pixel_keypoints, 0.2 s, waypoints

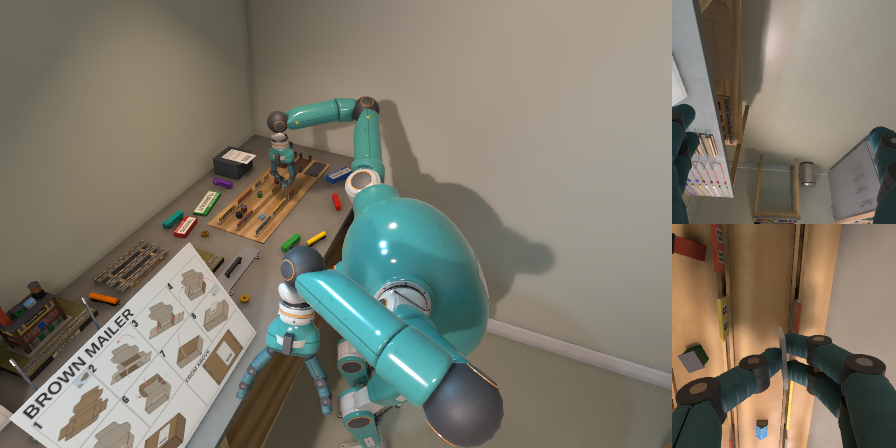R -188 -153 1425, 2 78 62, 96 15 -22, 0, tips 0 -8 144, 12 6 146, -12 6 146. L -88 299 671, -15 97 18, 98 17 -13, 126, tips 0 75 145, 12 -74 147, -12 -74 147. Base. Camera 866, 6 -78 -63

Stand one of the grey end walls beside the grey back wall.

R421414435423458438429457443t500524485i500481490m500481490 L457660500489769501409741500 B500501500
